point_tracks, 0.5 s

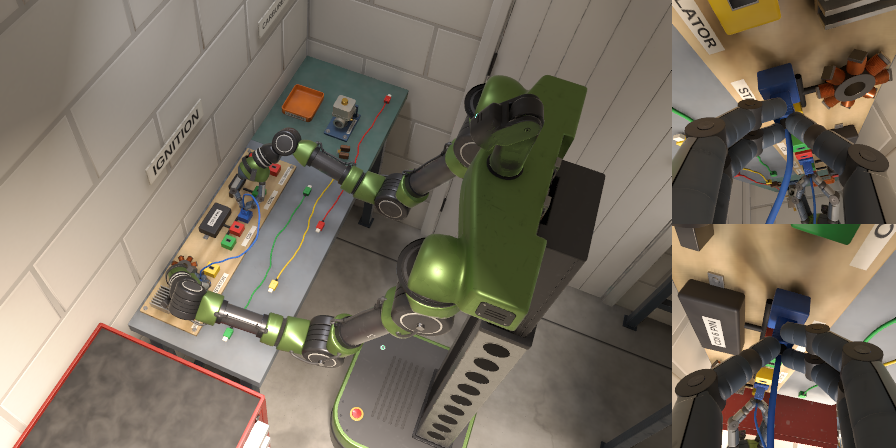R -265 -58 1885, -27 85 46, 96 22 16, 0, tips 0 -12 144, 12 6 145, -12 4 144. L -373 151 1740, 13 8 99, -74 -66 15, 0, tips 0 10 144, 12 -7 145, -12 -5 145. Base. Camera 1631, 6 -55 -84
0: (253.6, 167.4, 1.830)
1: (241.8, 202.7, 1.884)
2: (248.5, 204.2, 1.887)
3: (0.000, -0.012, 0.144)
4: (0.012, 0.006, 0.145)
5: (-0.012, 0.004, 0.144)
10: (181.7, 278.7, 1.621)
11: (195.4, 276.0, 1.741)
12: (200.5, 280.9, 1.738)
13: (0.000, 0.010, 0.144)
14: (0.012, -0.007, 0.145)
15: (-0.012, -0.005, 0.145)
base: (0.000, 0.000, 0.000)

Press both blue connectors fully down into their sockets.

0: (262.7, 156.3, 1.812)
1: (249.7, 189.3, 1.880)
2: (265.2, 191.8, 1.886)
3: (0.000, -0.023, 0.146)
4: (0.012, 0.022, 0.146)
5: (-0.012, 0.022, 0.146)
10: (181.6, 280.6, 1.579)
11: (190.2, 281.5, 1.700)
12: (202.1, 293.1, 1.690)
13: (0.000, 0.023, 0.145)
14: (0.012, -0.022, 0.146)
15: (-0.012, -0.022, 0.146)
